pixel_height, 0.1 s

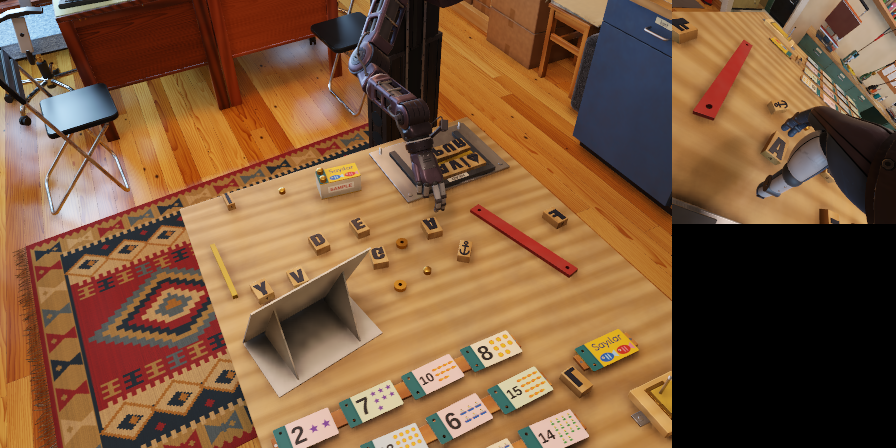R 166 930 1039, 1 100 1, 29 1 -96, 74, tips 13 -4 105, 20 83 105, 5 82 105, -8 35 55, -18 33 50. Base. Camera 1005, -5 70 72, 100 7 0

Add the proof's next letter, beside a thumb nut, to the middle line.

R429211059498502501501t500499500i500500500m500501500r500499501l500500499 B500500500
